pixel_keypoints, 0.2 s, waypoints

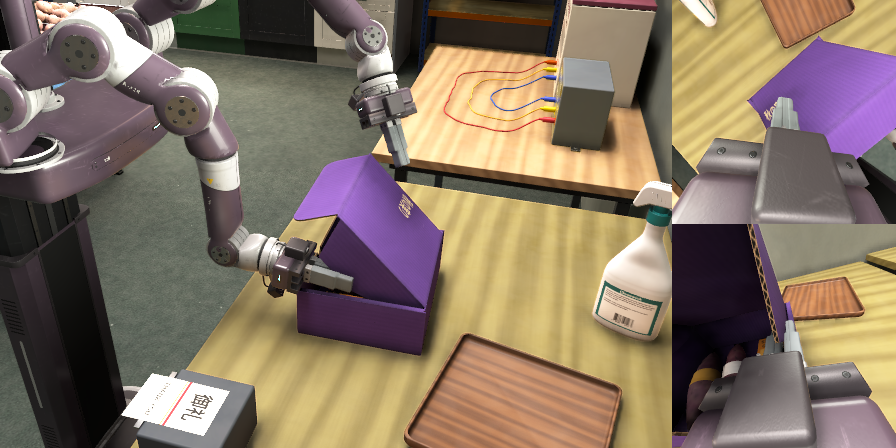R 19 98 1116, 95 27 -17, -29 53 -80, 7. L 120 -118 1179, 29 95 7, -90 30 -31, 0. Base. Camera 1659, 2 -85 -52

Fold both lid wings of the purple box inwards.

R446553500512577498509588502 L548335491560433494569429493 B500500500
